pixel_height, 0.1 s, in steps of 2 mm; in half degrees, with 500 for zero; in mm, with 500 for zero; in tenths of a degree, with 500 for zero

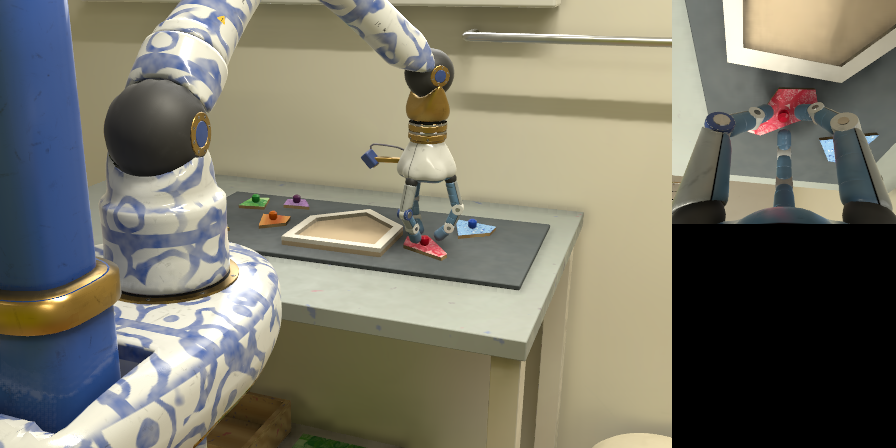R 138 422 1245, 0 100 1, 67 0 74, 29, tips 0 -23 146, 19 11 146, -19 12 146. Base. Camera 1240, 0 31 95, 100 1 0

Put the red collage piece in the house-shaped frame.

R423234405500500500492t500504500i496498500m504498500 B500500500
